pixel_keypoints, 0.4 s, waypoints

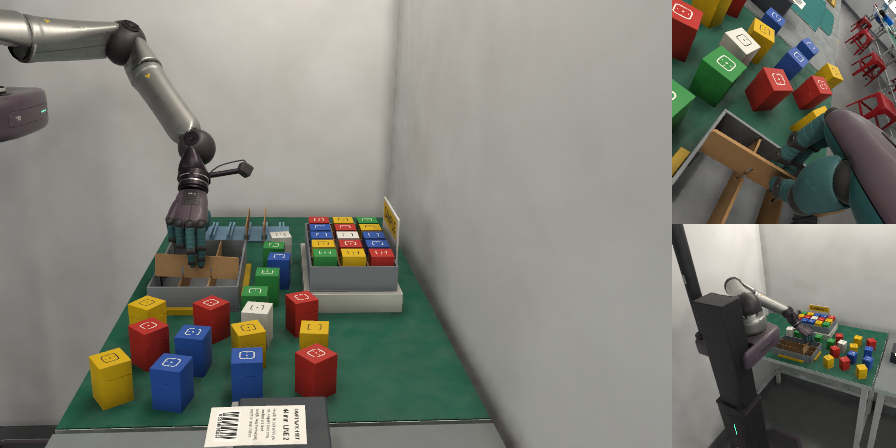R -271 70 1224, -4 98 21, 8 22 -97, 0, tips 15 40 124, 23 54 125, 7 54 125, -10 43 56, -22 42 51. Base. Camera 520, 3 -96 -29

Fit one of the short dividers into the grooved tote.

R357467501361554504360559499t501510497i499495498m499495498r500500500l500500500 B500500500
